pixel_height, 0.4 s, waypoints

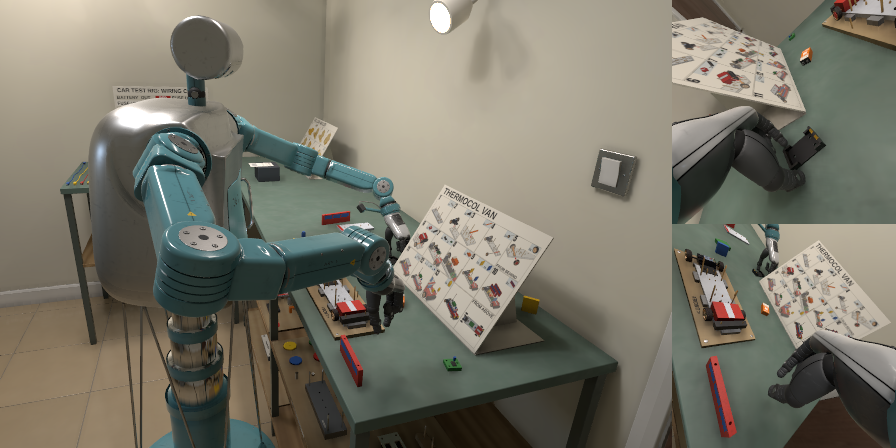R 111 488 758, 0 100 0, 65 0 76, 7, tips 15 31 125, 15 62 126, 6 44 74. L 213 585 1292, 1 100 0, -56 0 83, 29, tips 16 -16 125, 15 -77 125, 6 -43 74. Base. Camera 600, 1 35 94, 100 -4 0

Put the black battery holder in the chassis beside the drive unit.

R382322113500500500501t500499500i500500500m500500499 L395256014500500500473t499484500i500515500m500500500 B500499500
